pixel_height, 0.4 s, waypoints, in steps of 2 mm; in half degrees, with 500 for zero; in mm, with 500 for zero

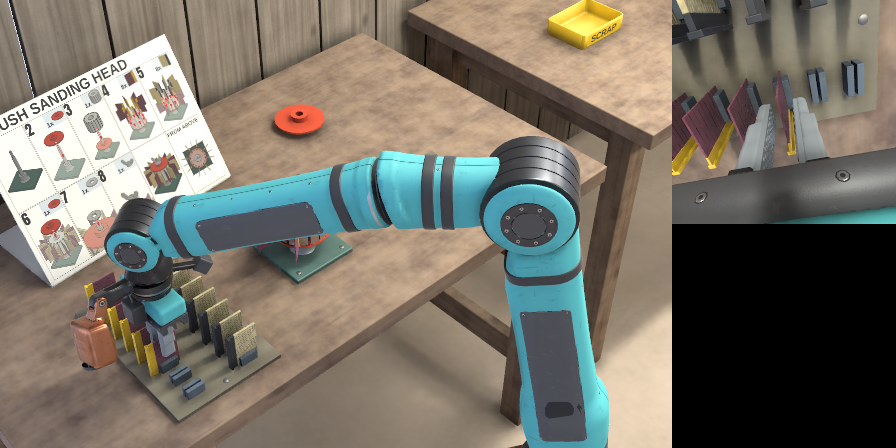R -301 1160 1073, 0 100 0, 66 0 -75, 18. Camera 2025, -2 65 76, 100 3 0

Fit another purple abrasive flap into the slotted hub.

R162343431500500500482
